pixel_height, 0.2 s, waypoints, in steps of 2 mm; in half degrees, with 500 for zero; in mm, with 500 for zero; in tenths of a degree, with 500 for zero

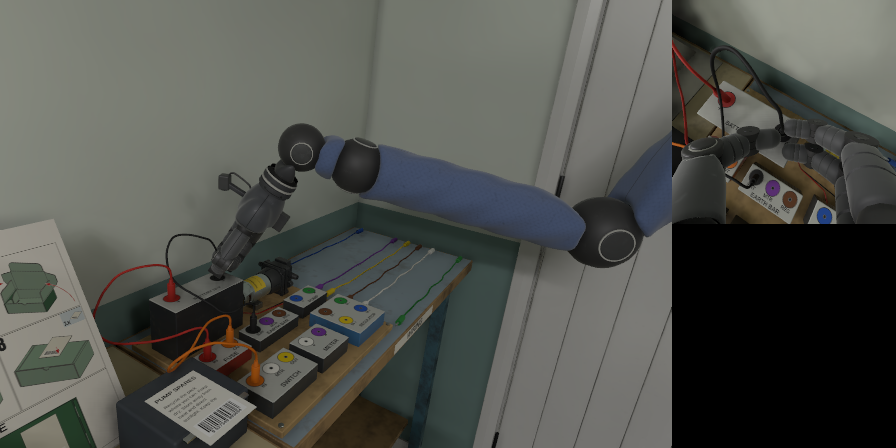R -177 356 741, -51 86 4, 9 0 100, 2, tips 0 -16 160, 15 9 159, -15 9 158. Base. Camera 1304, 3 33 94, 100 -8 0

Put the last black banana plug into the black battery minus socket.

R220274466500500499498t500506497i500494499m500500500 B500500500
